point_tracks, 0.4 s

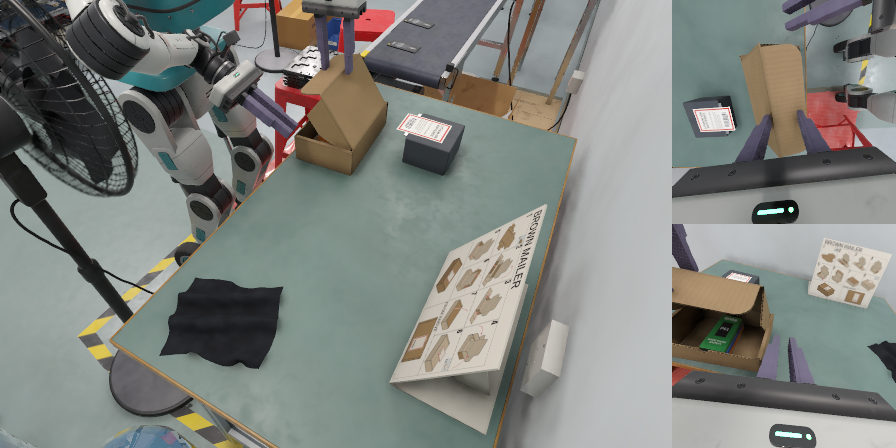R -105 -213 913, 78 61 17, -39 67 -63, 16. L 3 -368 952, 5 68 74, -90 -28 32, 48. Base. Camera 1390, 0 -66 -75
0: (243.8, 91.4, 0.892)
1: (291.4, 122.9, 0.924)
2: (283.9, 131.5, 0.901)
10: (333.2, 9.9, 0.864)
11: (322.9, 62.3, 0.963)
12: (349.6, 66.9, 0.941)
base: (0.000, 0.000, 0.000)

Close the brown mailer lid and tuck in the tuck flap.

0: (244.1, 90.9, 0.893)
1: (291.6, 122.4, 0.925)
2: (284.1, 131.0, 0.902)
10: (325.9, 18.6, 0.885)
11: (320.5, 70.7, 0.983)
12: (346.3, 73.1, 0.956)
